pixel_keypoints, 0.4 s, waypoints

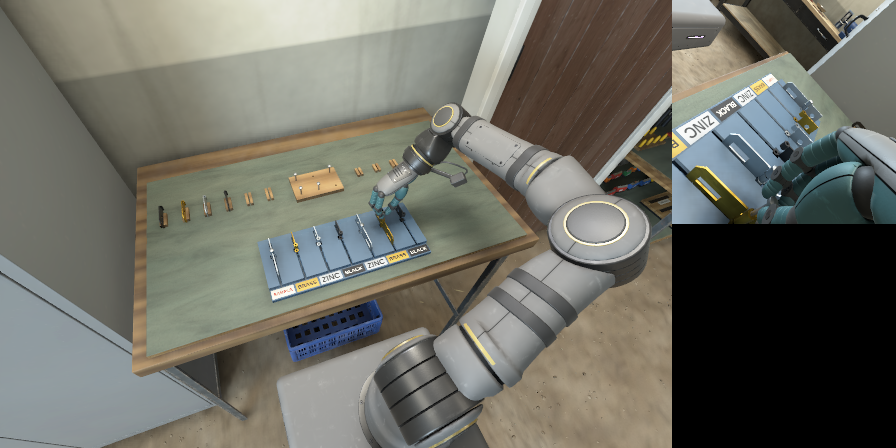R 105 -28 715, -7 64 76, -94 21 -27, 2, tips 13 33 104, 20 50 105, 6 44 105. Base. Camera 623, 0 -61 -79

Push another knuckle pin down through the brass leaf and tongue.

R558425521549486517543488519t500501500i500499500m500500500 B500500500
